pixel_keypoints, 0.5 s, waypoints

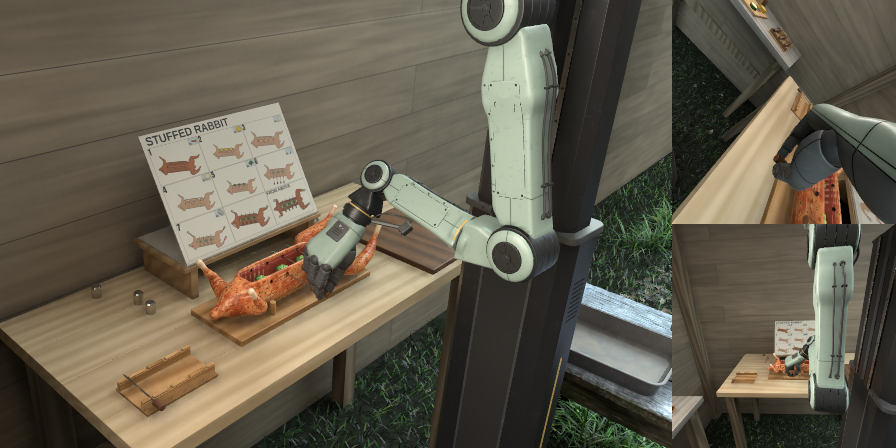R -25 140 1418, -22 80 56, -67 30 -68, 1, tips 19 42 148, 22 69 150, 8 54 76, -14 51 68. Base. Camera 839, 4 -90 -44

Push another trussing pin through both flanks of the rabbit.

R489523513478586510474590514t503511497i501490497m500500500r500501499 B500500500
